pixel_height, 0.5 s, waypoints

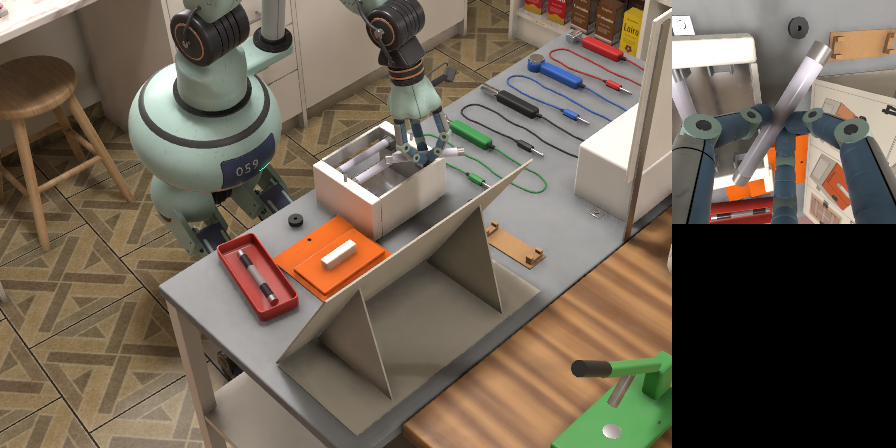R 86 1076 1347, 18 97 -16, 16 -19 -97, 10, tips 0 -20 147, 8 5 143, -7 6 144. Base. Camera 1218, -4 67 74, 100 7 0

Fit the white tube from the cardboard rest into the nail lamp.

R401152137501441501490t500521489i499488496m501486496 B500500500
